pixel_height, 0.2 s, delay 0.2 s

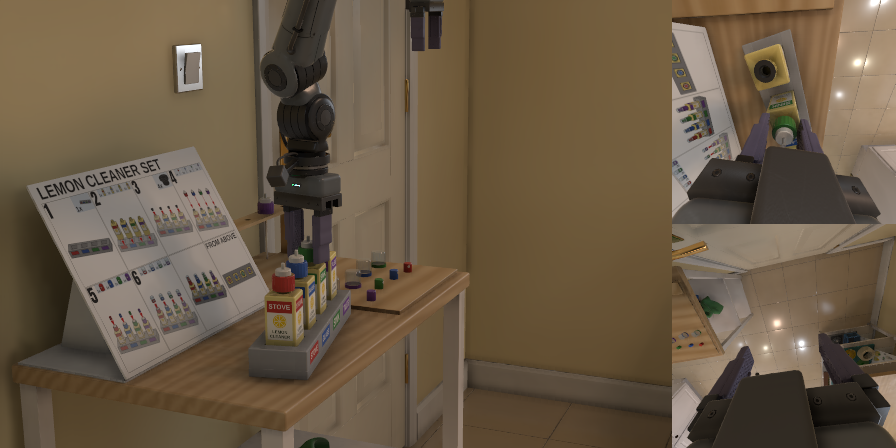R 203 96 2367, 0 100 0, 43 0 90, 94. L -47 372 1534, 0 100 0, 78 1 -62, 41. Base. Camera 505, 0 21 98, 100 1 0

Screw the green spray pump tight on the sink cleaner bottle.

L307251133500401499500 B500500500
